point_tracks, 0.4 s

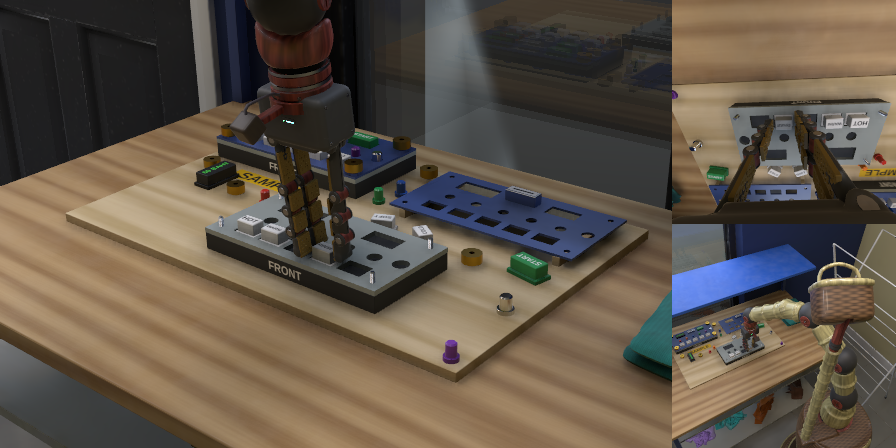R -12 15 1204, 13 87 48, -75 -23 62, 35. Base. Camera 589, -3 -91 -42
0: (308.9, 137.4, 1.146)
1: (342.7, 242.4, 1.187)
2: (305.4, 230.5, 1.221)
base: (0.000, 0.000, 0.000)

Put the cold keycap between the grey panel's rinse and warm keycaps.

0: (308.2, 131.4, 1.143)
1: (341.3, 236.6, 1.184)
2: (305.8, 225.3, 1.216)
